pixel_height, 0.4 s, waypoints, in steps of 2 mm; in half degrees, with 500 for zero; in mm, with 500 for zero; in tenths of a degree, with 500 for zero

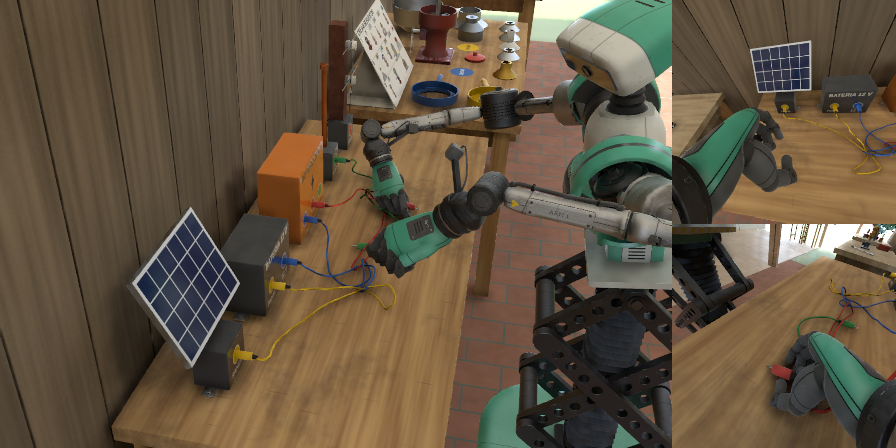R 186 990 1633, 43 90 0, -2 0 -100, 15, tips 18 26 106, 17 68 107, 6 43 75, -10 40 66, -22 39 60. L 108 730 1048, -8 91 42, 98 -1 20, 15, tips 17 -26 107, 17 -68 107, 6 -43 74, -10 -40 66, -21 -39 60. Base. Camera 1807, 0 53 85, 100 0 0

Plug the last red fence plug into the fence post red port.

R407212407500500500493t500503501i500493501r500500499l500500500 L397259538500500500499t500500500i500500500r500499500l500500500 B500500500
